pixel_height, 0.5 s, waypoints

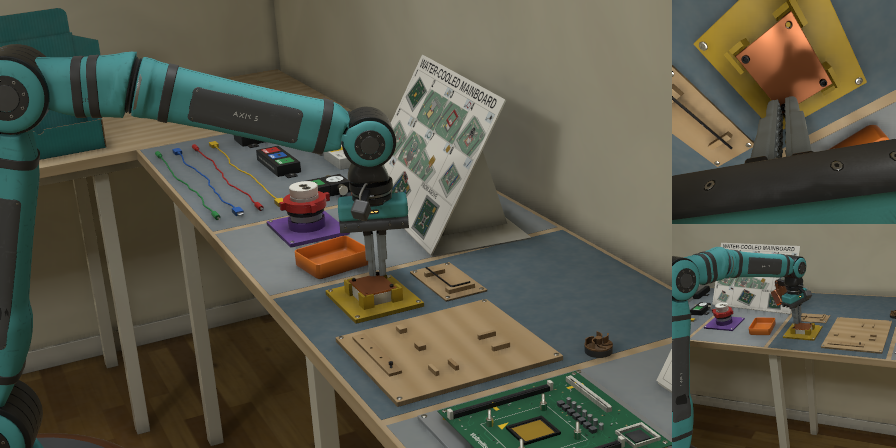R 8 727 1700, 0 100 0, -100 0 0, 5. Camera 763, -3 35 93, 100 8 0

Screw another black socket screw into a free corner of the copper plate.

R376267035500644500495
